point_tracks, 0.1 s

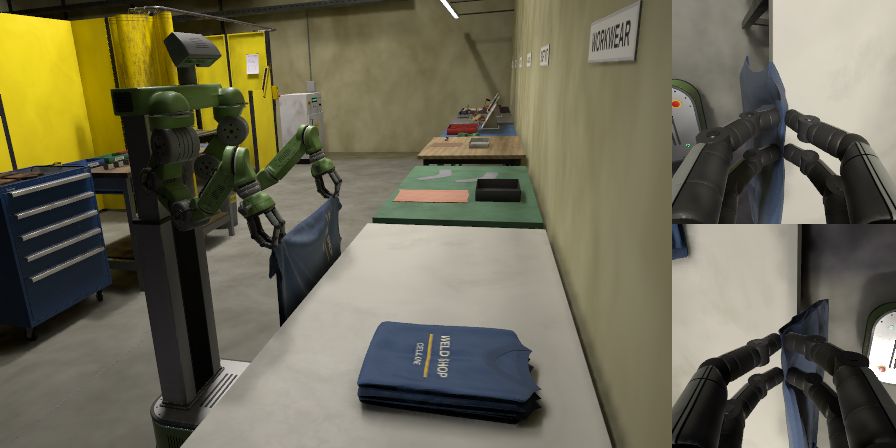R -177 51 1451, 40 90 15, -87 33 37, 0, tips 18 -8 147, 18 7 146, -18 8 147, -18 -7 148. L -8 -116 1998, 40 90 15, 87 -33 -37, 0, tips 18 6 146, 18 -10 146, -18 -10 146, -18 6 147. Base. Camera 1448, -5 -96 -28
0: (255.3, 202.8, 1.432)
1: (276.1, 239.7, 1.447)
2: (270.4, 241.9, 1.454)
3: (0.018, -0.008, 0.147)
4: (0.018, 0.007, 0.146)
5: (-0.018, 0.008, 0.147)
6: (-0.018, -0.007, 0.148)
10: (320.7, 165.8, 1.980)
11: (335.3, 192.8, 1.995)
12: (330.9, 194.6, 2.002)
13: (0.018, 0.006, 0.146)
14: (0.018, -0.010, 0.146)
15: (-0.018, -0.010, 0.146)
16: (-0.018, 0.006, 0.147)
base: (0.000, 0.000, 0.000)

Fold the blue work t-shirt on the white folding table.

0: (256.0, 209.5, 1.438)
1: (276.8, 246.1, 1.452)
2: (271.1, 248.3, 1.460)
3: (0.019, 0.017, 0.132)
4: (0.018, -0.027, 0.124)
5: (-0.018, -0.027, 0.123)
6: (-0.018, 0.030, 0.123)
10: (321.0, 170.7, 1.986)
11: (335.6, 197.5, 2.001)
12: (331.2, 199.3, 2.008)
13: (0.018, -0.017, 0.132)
14: (0.018, 0.025, 0.124)
15: (-0.018, 0.024, 0.124)
16: (-0.018, -0.029, 0.122)
